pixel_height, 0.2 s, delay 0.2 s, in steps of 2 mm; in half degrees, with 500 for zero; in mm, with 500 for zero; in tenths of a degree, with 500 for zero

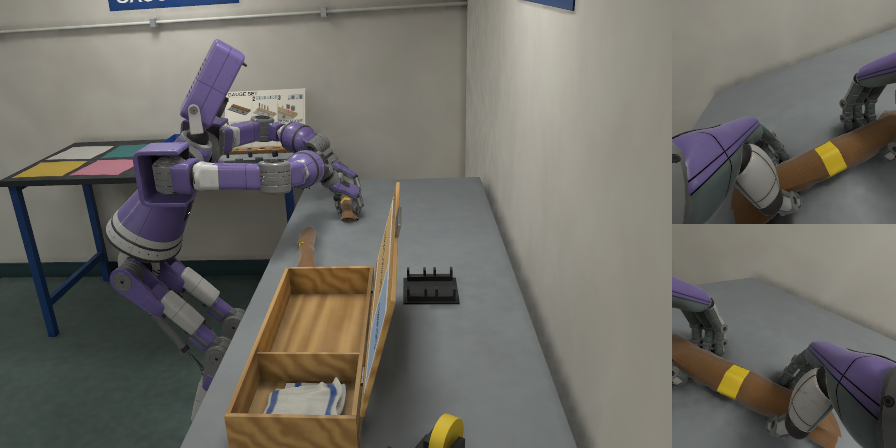R -3 748 2025, -3 97 26, 100 3 1, 39, tips 15 17 124, 21 76 125, 4 65 126, -13 62 122. L -4 748 2156, -3 96 -26, -100 -4 0, 38, tips 15 -17 124, 21 -76 125, 4 -63 126, -13 -61 123. Base. Camera 1628, -2 37 93, 100 6 0

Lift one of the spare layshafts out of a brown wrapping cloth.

R348209440500500500486t500502500i500500500m500491499r500495499 L347196440500500500485t500499500i500500500m500509499r501505499
